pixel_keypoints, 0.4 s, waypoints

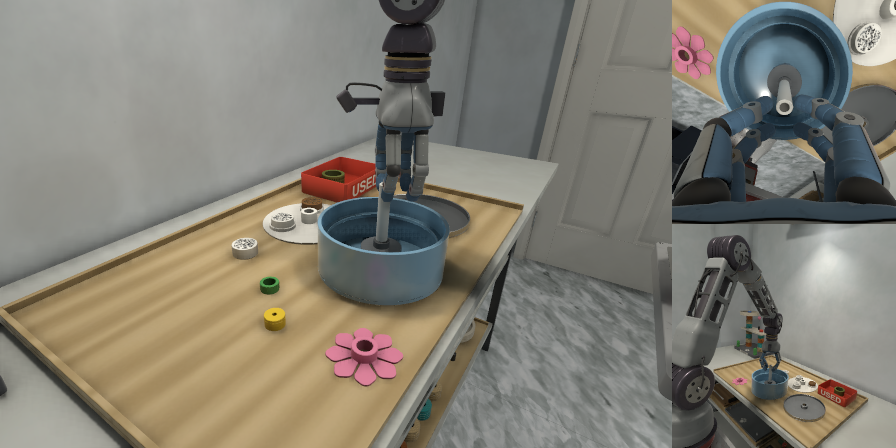R 90 -55 590, -1 90 44, -7 -44 90, 23, tips 18 -19 146, 18 20 147, -18 19 147, -18 -19 147. Base. Camera 362, 1 -90 -44

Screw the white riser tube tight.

R560316523568443534540435508t500500500i500500500m500500500r500500500
